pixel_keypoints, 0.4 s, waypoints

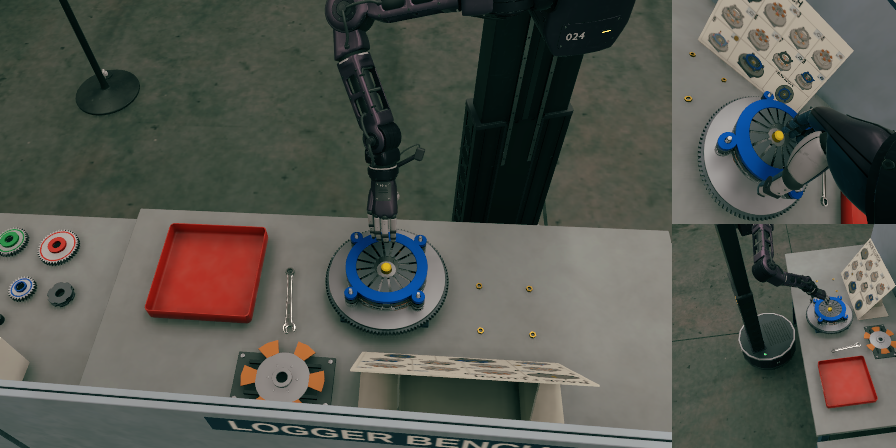R 124 -3 1416, 15 53 83, -10 85 -52, 71, tips 13 -3 104, 17 81 105, 3 82 105, -10 82 103, -24 83 89. Base. Camera 2170, -7 -58 -81

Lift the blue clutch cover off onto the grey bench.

R550483529556499528553554527t500500500i500501500m500500500r500500500l500500500 B500500500
